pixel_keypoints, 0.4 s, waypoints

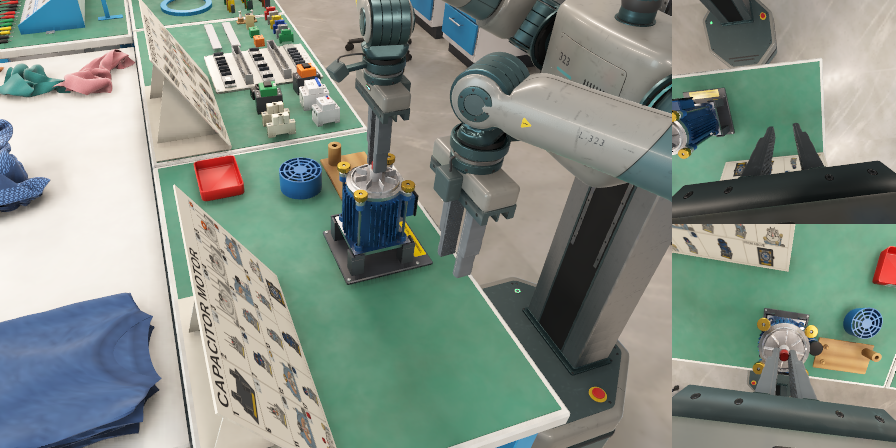R 75 -114 1009, -1 75 66, -32 -63 71, 17. L 169 47 785, -1 75 66, 35 62 -70, 34. Base. Camera 1621, 0 -75 -66

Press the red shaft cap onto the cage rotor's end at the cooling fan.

R543319501541411506537402495 L630449500626568500607531500 B500499500
